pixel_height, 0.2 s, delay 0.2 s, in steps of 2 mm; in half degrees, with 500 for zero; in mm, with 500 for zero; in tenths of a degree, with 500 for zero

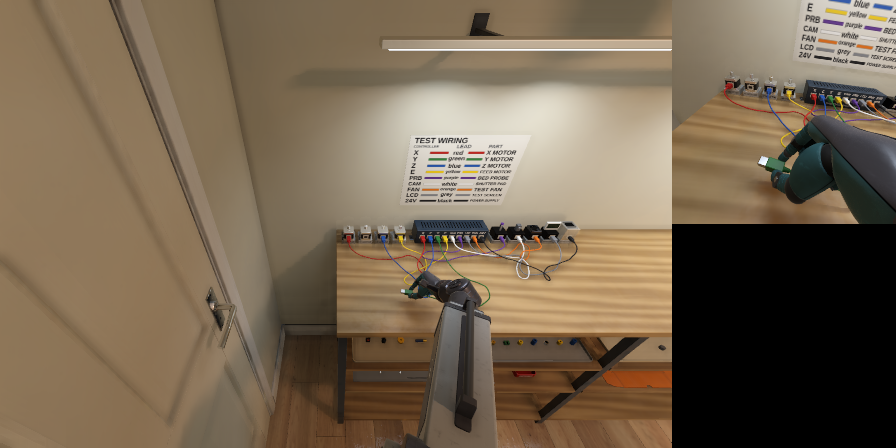R 250 798 615, -48 86 14, 27 0 96, 0, tips 15 36 122, 16 62 122, 7 33 71, -8 29 65, -17 31 57. Base. Camera 1704, 0 64 77, 100 0 0

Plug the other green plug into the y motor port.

R407286455501501501500t501508497i501492498m500500500r500500498l500500501 B500500500
